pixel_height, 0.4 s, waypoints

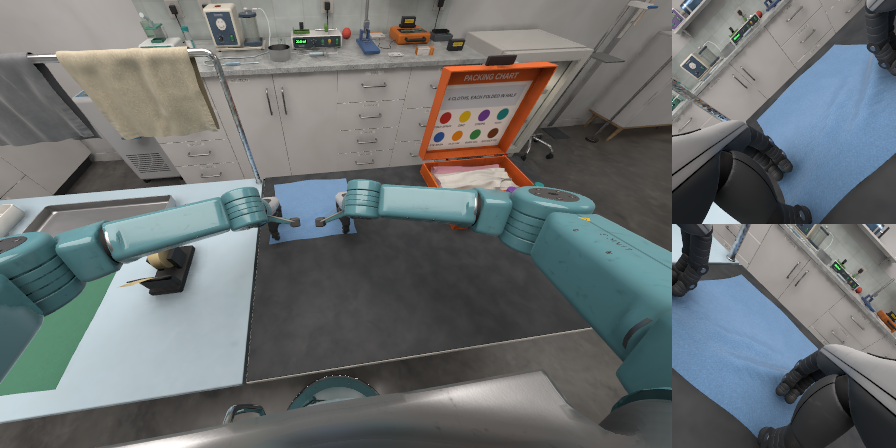R 22 503 398, 0 100 0, -14 0 99, 40, tips 15 21 124, 21 75 125, 5 76 126. L -165 501 378, 0 100 0, 13 0 -99, 41, tips 15 -18 124, 21 -74 125, 4 -75 125. Base. Head -8 52. Camera 522, 0 79 62, 100 0 0

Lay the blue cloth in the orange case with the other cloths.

R342222020500500500501t500498500i500499500m500498500 L276226022500500500499t500500500i500500500m500500500 B500500500
